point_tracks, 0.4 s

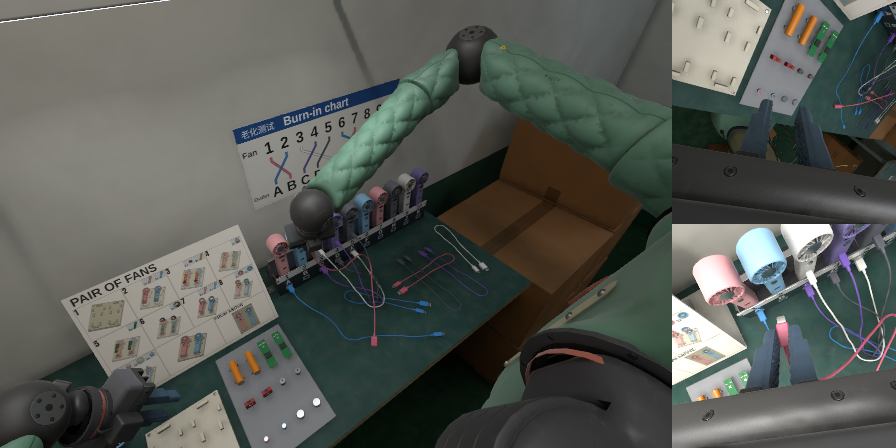R -71 53 845, -11 38 92, 94 -26 22, 11. L -292 311 562, 36 38 85, 51 -84 16, 24. Base. Camera 842, -5 -75 -66
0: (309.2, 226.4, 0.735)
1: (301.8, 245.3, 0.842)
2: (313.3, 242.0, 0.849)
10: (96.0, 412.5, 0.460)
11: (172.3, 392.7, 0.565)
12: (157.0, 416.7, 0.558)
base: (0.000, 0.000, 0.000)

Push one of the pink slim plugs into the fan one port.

0: (296.2, 254.1, 0.802)
1: (288.8, 269.7, 0.906)
2: (295.3, 266.6, 0.913)
10: (95.8, 412.9, 0.459)
11: (172.1, 392.9, 0.565)
12: (156.8, 416.8, 0.558)
